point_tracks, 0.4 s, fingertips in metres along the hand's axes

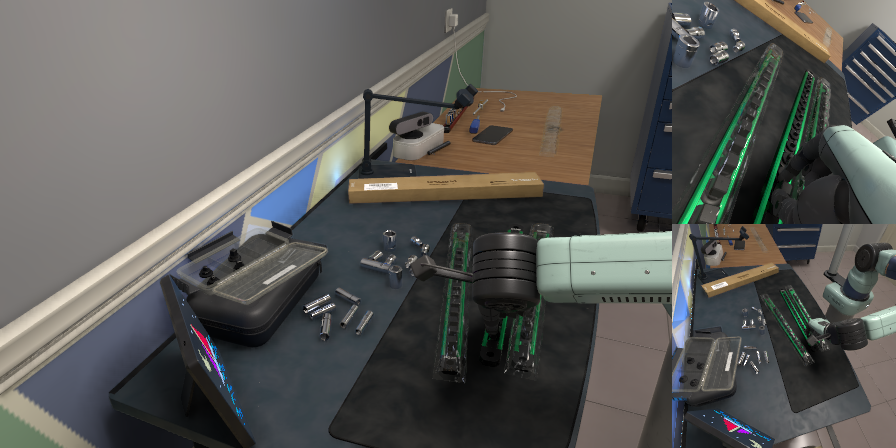R 237 158 814, 9 82 56, 36 -56 75, 0, tips 16 46 120, 15 71 126, 6 45 63, -10 43 56, -22 42 51. Camera 561, -5 -88 -47
0: (498.2, 266.1, 0.746)
1: (491.1, 332.4, 0.806)
2: (493.0, 323.1, 0.821)
3 thumb: (0.016, 0.046, 0.120)
4 index: (0.015, 0.071, 0.126)
5 middle: (0.006, 0.045, 0.063)
6 ring: (-0.010, 0.043, 0.056)
7 little: (-0.022, 0.042, 0.051)

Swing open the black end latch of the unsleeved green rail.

0: (497.7, 266.5, 0.747)
1: (489.1, 340.6, 0.795)
2: (494.1, 316.0, 0.835)
3 thumb: (0.015, 0.012, 0.124)
4 index: (0.015, 0.080, 0.125)
5 middle: (0.006, 0.043, 0.072)
6 ring: (-0.010, 0.040, 0.064)
7 little: (-0.021, 0.040, 0.057)
